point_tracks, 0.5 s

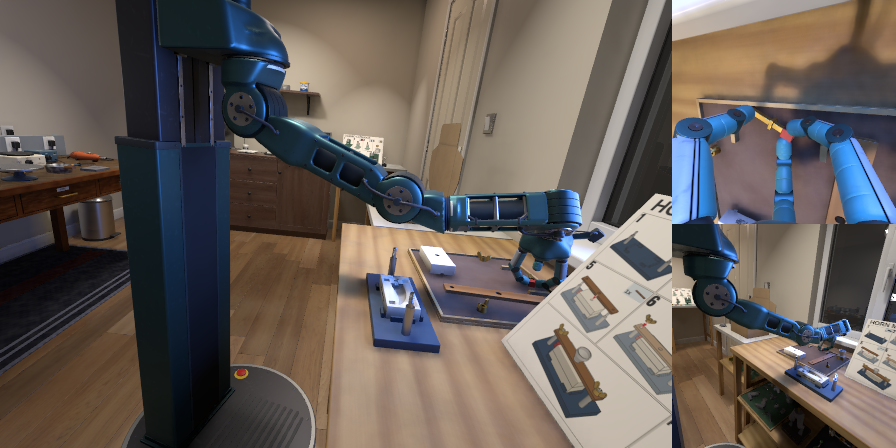R 450 125 722, 14 80 58, -56 55 -62, 34, tips 0 -46 153, 11 6 149, -14 8 151. Base. Camera 309, 9 -95 -29
0: (545.8, 237.0, 0.652)
1: (535.0, 270.3, 0.739)
2: (530.9, 285.9, 0.705)
3: (0.000, -0.046, 0.153)
4: (0.011, 0.006, 0.149)
5: (-0.014, 0.008, 0.151)
base: (0.000, 0.000, 0.000)

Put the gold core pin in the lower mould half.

0: (547.6, 231.2, 0.648)
1: (536.0, 267.3, 0.731)
2: (533.0, 278.5, 0.707)
4: (0.003, 0.002, 0.145)
5: (-0.006, 0.003, 0.147)
